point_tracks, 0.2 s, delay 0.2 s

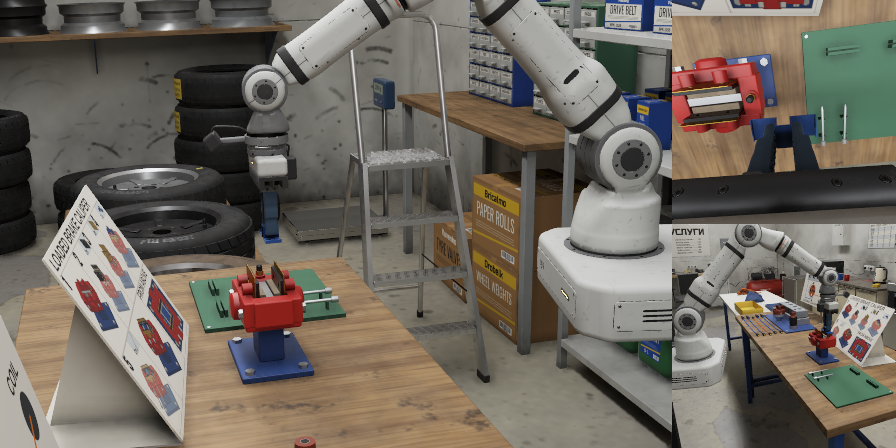R -108 2 1538, 2 96 26, -22 -25 94, 16. Base. Camera 589, -3 -96 -26
0: (266.1, 152.3, 1.506)
1: (270.9, 227.3, 1.521)
2: (267.5, 221.7, 1.555)
base: (0.000, 0.000, 0.000)

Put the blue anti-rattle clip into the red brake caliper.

0: (259.9, 162.0, 1.416)
1: (264.8, 240.2, 1.437)
2: (262.5, 236.8, 1.457)
